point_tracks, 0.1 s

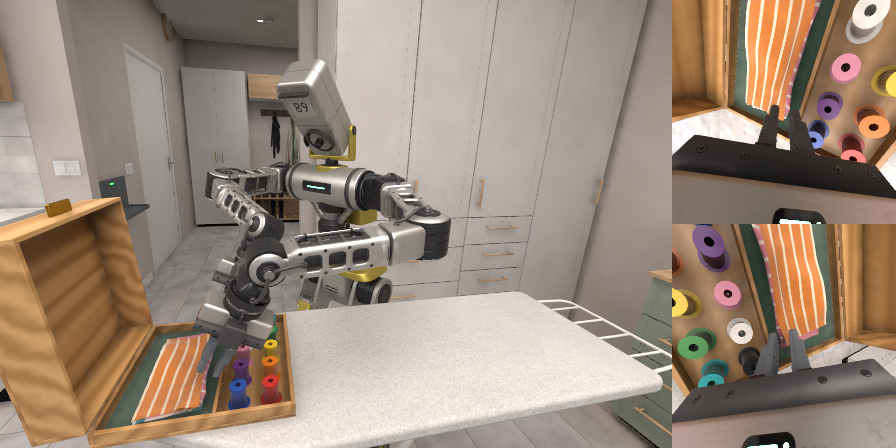R -238 198 642, -43 90 -4, -85 -42 -32, 16. L -207 235 508, -49 85 19, 85 42 31, 16. Base. Camera 1310, 2 -96 -26
0: (246.8, 265.5, 0.647)
1: (229.9, 320.1, 0.648)
2: (213.4, 314.7, 0.637)
10: (241.0, 306.6, 0.485)
11: (220.6, 367.3, 0.514)
12: (199.5, 361.4, 0.503)
base: (0.000, 0.000, 0.000)

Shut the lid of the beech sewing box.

0: (246.4, 258.8, 0.643)
1: (231.6, 314.1, 0.645)
2: (214.8, 309.1, 0.634)
10: (240.4, 298.0, 0.481)
11: (222.7, 360.0, 0.511)
12: (201.2, 354.6, 0.500)
